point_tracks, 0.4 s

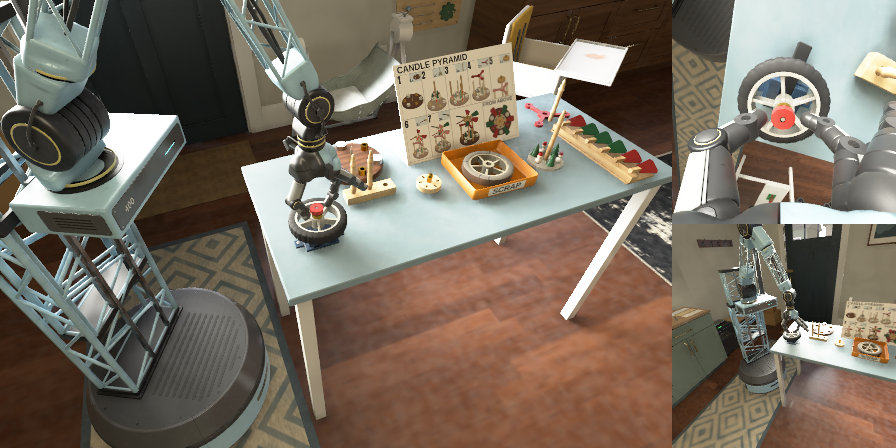R -47 -45 1025, 3 72 70, 78 -46 44, 45, tips 0 -35 175, 30 125 157, 0 33 178, -30 125 157. Base. Camera 803, -3 -71 -70
0: (312.7, 164.9, 0.941)
1: (305.4, 210.6, 1.011)
2: (326.4, 199.0, 1.039)
3: (0.000, -0.035, 0.175)
4: (0.030, 0.125, 0.157)
5: (0.000, 0.033, 0.178)
6: (-0.030, 0.125, 0.157)
base: (0.000, 0.000, 0.000)

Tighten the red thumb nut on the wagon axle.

0: (312.6, 165.1, 0.941)
1: (315.3, 213.7, 1.002)
2: (316.7, 196.1, 1.048)
4: (0.030, 0.125, 0.156)
